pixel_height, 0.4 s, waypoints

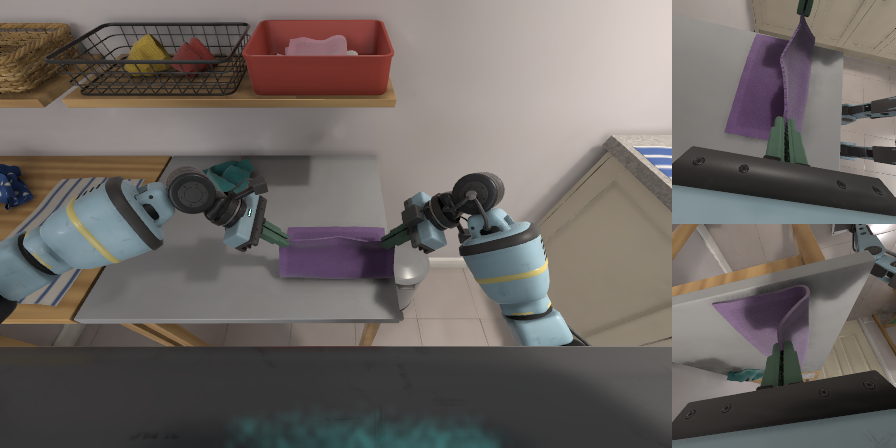R 116 482 326, -62 79 5, 0 6 -100, 3. L -117 474 325, 62 78 4, 0 5 -100, 3. Base. Head 0 52. Camera 581, 0 79 62, 100 0 0

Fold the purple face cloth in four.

R385233092485500500497 L284231100485500501497 B500500500
